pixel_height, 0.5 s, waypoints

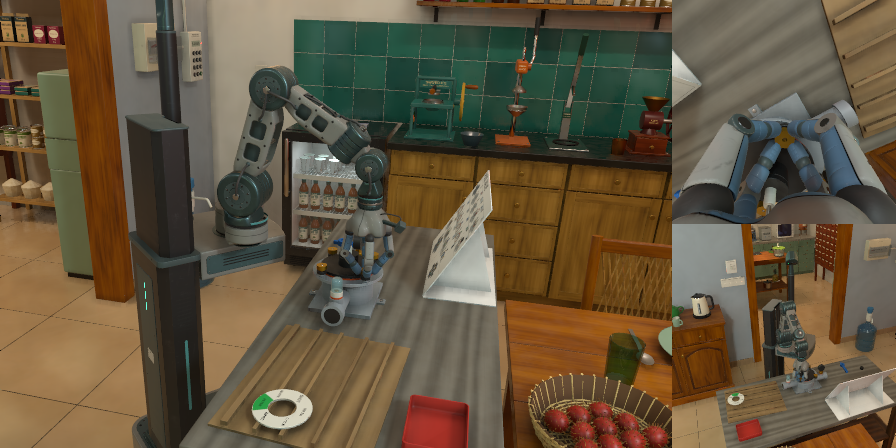R 94 585 1313, 0 100 0, -100 0 -1, 20, tips 0 -18 157, 19 0 157, 0 20 157, -19 0 157. Base. Camera 705, 1 34 94, 100 -3 0

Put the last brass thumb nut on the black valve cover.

R365267120500460500507t500495500i505500500m500505500r495500500 B500500500
